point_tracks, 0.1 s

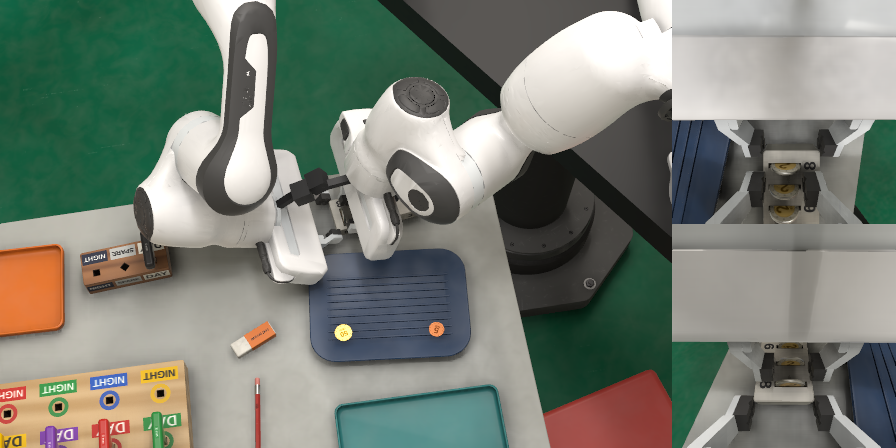R -13 -10 1600, 84 1 54, 26 87 -42, 49. L 20 -19 1588, -29 48 82, -26 -87 42, 31. Camera 1465, -4 -42 -90
0: (251.9, 214.6, 1.535)
1: (319.7, 195.0, 1.615)
2: (332.2, 237.0, 1.585)
10: (376.9, 165.3, 1.489)
11: (344.6, 194.5, 1.598)
12: (354.1, 225.4, 1.577)

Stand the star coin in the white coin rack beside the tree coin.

0: (252.1, 214.9, 1.536)
1: (318.0, 189.0, 1.620)
2: (334.3, 243.7, 1.582)
10: (380.3, 162.2, 1.483)
11: (347.7, 191.7, 1.592)
12: (357.2, 222.7, 1.571)
